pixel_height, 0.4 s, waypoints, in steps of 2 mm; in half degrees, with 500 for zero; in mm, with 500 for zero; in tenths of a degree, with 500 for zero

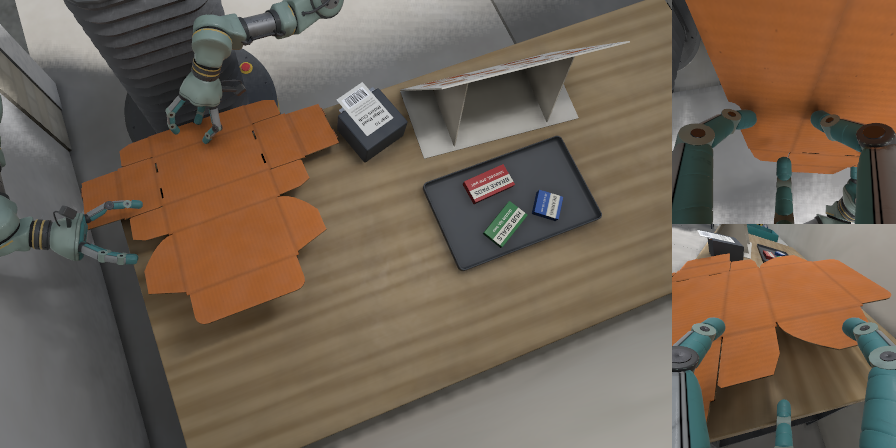R -395 1065 256, 95 32 1, -6 21 -98, 132, tips 0 -75 147, 64 37 147, -64 37 147. L -310 1147 550, -32 81 -48, 78 -6 -62, 65, tips 0 40 146, 35 -21 147, -35 -20 147. Base. Camera 1956, 2 96 27, 100 -2 0

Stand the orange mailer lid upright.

R170236446506499497501t500500500i500500500m500500500 L193128403502500501502t500503502i500500500m499500500 B500500500
